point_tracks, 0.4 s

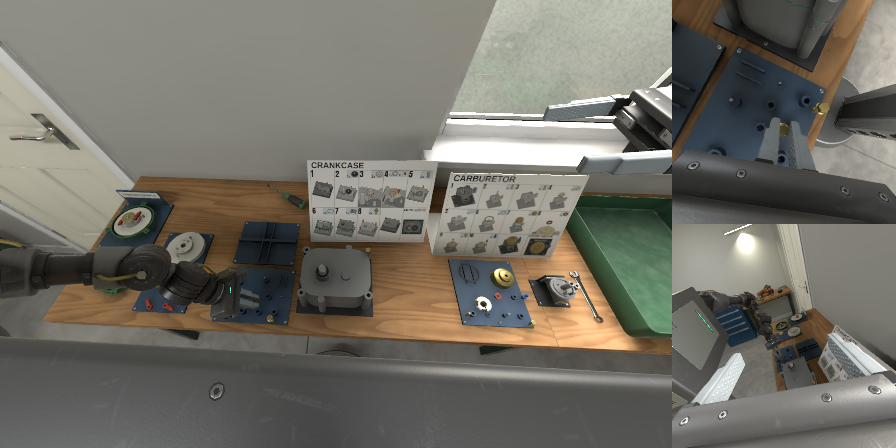R 309 -115 321, -96 1 28, 18 -77 61, 110. L -233 218 692, 45 44 78, 17 82 -55, 12. Base. Head 3 56. Camera 750, 0 -56 -83
0: (697.8, 123.6, 0.287)
1: (595.0, 165.8, 0.281)
2: (553.0, 110.4, 0.361)
10: (217.6, 290.9, 0.598)
11: (252.4, 306.0, 0.683)
12: (252.5, 294.7, 0.701)
base: (0.000, 0.000, 0.000)
head: (0.051, 0.979)

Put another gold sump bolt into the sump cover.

0: (697.9, 123.6, 0.287)
1: (595.0, 165.8, 0.281)
2: (553.0, 110.4, 0.360)
10: (207.3, 280.9, 0.544)
11: (246.6, 296.3, 0.633)
12: (246.8, 288.8, 0.644)
head: (0.050, 0.978)
